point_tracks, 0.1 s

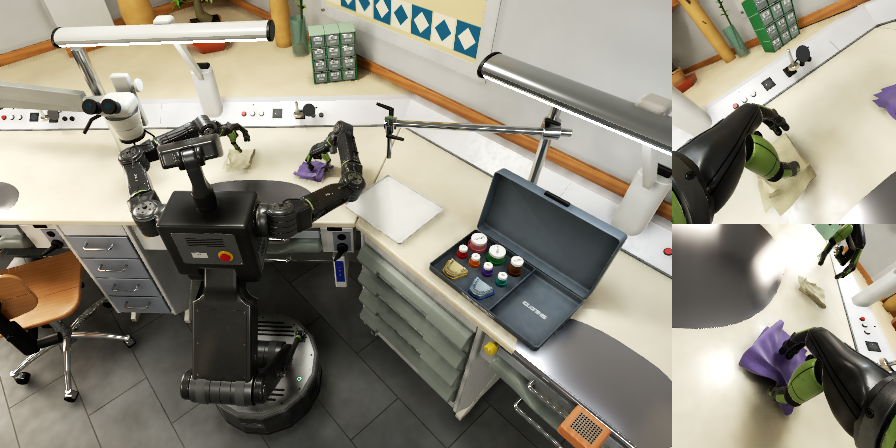R -71 -241 1934, 3 69 72, -98 -14 16, 53, tips 15 13 124, 24 81 125, 6 80 126, -10 41 66, -22 39 60. L -402 -345 1942, 35 62 70, -31 78 -54, 52, tips 15 -14 125, 24 -80 126, 6 -81 125, -10 -40 66, -22 -39 59. Base. Camera 1235, -6 -70 -71
0: (316.9, 144.2, 1.847)
1: (326.7, 167.9, 1.928)
2: (310.3, 166.0, 1.940)
3: (0.015, 0.013, 0.124)
4: (0.024, 0.081, 0.125)
5: (0.006, 0.080, 0.126)
6: (-0.010, 0.041, 0.066)
7: (-0.022, 0.039, 0.060)
10: (227.7, 121.6, 1.858)
11: (238.5, 149.0, 1.923)
12: (245.5, 137.6, 1.961)
13: (0.015, -0.014, 0.125)
14: (0.024, -0.080, 0.126)
15: (0.006, -0.081, 0.125)
16: (-0.010, -0.040, 0.066)
17: (-0.022, -0.039, 0.059)
base: (0.000, 0.000, 0.000)

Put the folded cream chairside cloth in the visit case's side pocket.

0: (317.9, 143.0, 1.841)
1: (328.1, 167.0, 1.922)
2: (310.8, 164.9, 1.934)
3: (0.015, 0.011, 0.124)
4: (0.024, 0.083, 0.125)
5: (0.006, 0.083, 0.126)
6: (-0.010, 0.041, 0.065)
7: (-0.021, 0.039, 0.060)
10: (227.7, 121.6, 1.858)
11: (238.5, 149.0, 1.922)
12: (245.5, 137.6, 1.961)
13: (0.015, -0.013, 0.125)
14: (0.024, -0.081, 0.126)
16: (-0.010, -0.040, 0.065)
17: (-0.021, -0.039, 0.059)
